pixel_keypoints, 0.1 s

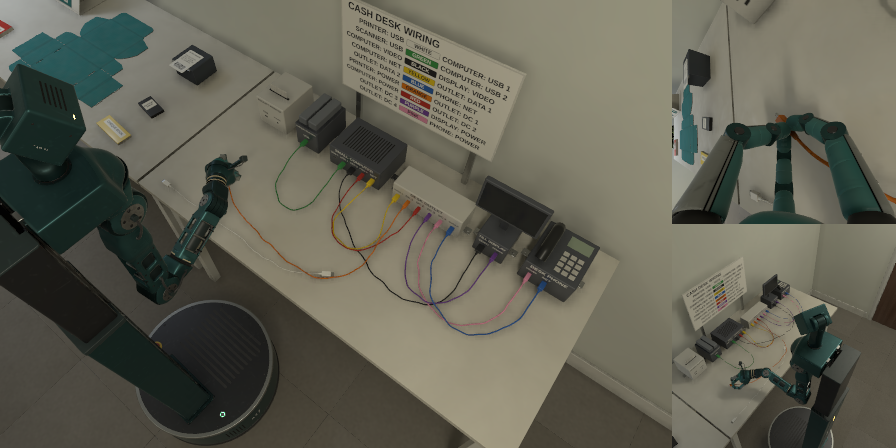R -358 -183 1575, -1 -27 96, 4 96 27, 1, tips 0 0 146, 11 6 152, -12 7 151. Base. Camera 1292, -3 -53 -85

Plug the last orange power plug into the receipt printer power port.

R385427498393410497395425499t500506496i476486483m523487484 B502500507
